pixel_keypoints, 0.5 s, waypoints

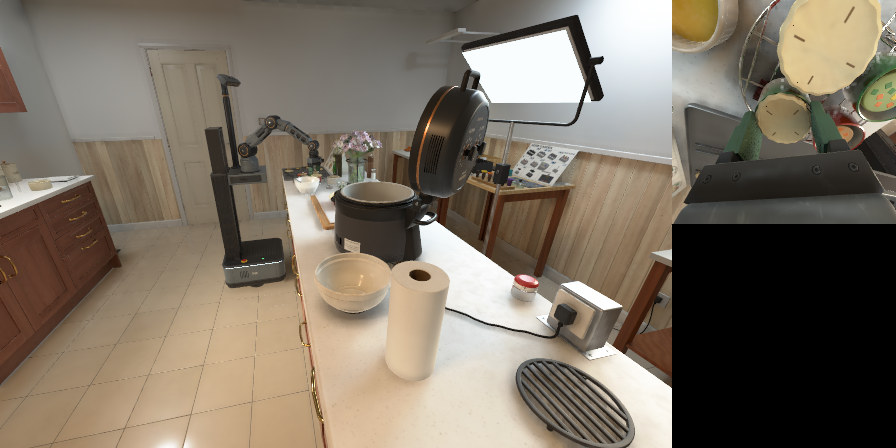R -159 -391 2084, 1 92 39, -66 30 -69, 60. Base. Camera 545, -1 -92 -40

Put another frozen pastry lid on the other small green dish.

R477395499483417502473421495 B500500500
